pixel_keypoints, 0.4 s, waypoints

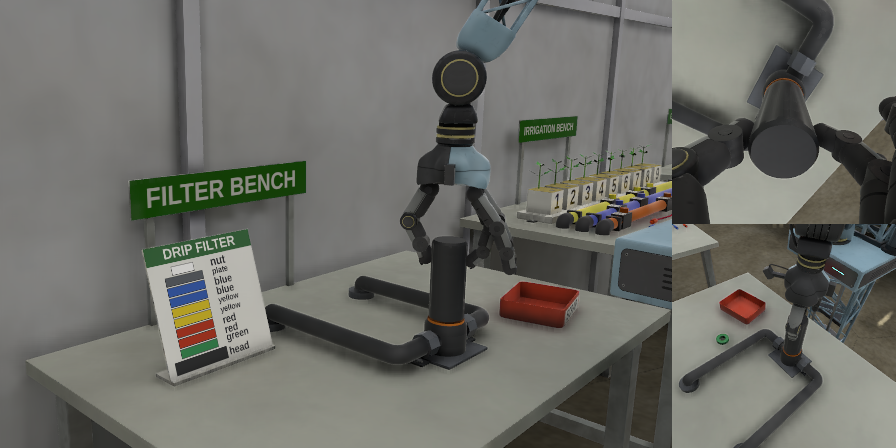R 183 47 1104, -1 98 22, 96 7 -26, 50, tips 0 -38 175, 30 95 177, 0 35 177, -30 96 176. Camera 448, 1 -98 -21

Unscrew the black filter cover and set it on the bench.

R615430499594539495628542504t500532489i500500500m500454480r500500500
